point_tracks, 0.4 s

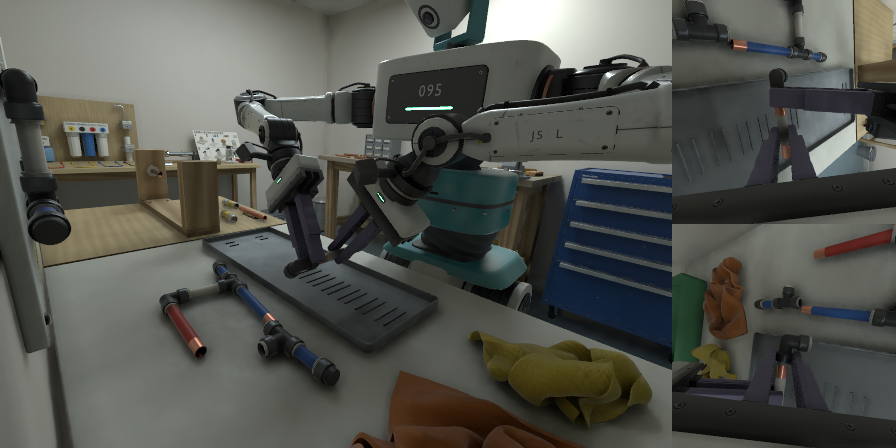R -41 58 520, 27 90 -34, -56 44 70, 25. L 7 48 552, -49 59 64, -50 -79 35, 14. Base. Camera 282, 5 -96 -27
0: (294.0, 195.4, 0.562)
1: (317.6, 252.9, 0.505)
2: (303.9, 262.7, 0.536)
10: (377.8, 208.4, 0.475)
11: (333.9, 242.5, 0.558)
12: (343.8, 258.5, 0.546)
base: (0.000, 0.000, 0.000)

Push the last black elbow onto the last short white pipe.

0: (293.8, 195.5, 0.561)
1: (313.5, 255.8, 0.513)
2: (307.4, 260.1, 0.527)
10: (368.8, 209.9, 0.460)
11: (327.0, 248.1, 0.540)
12: (332.9, 257.9, 0.533)
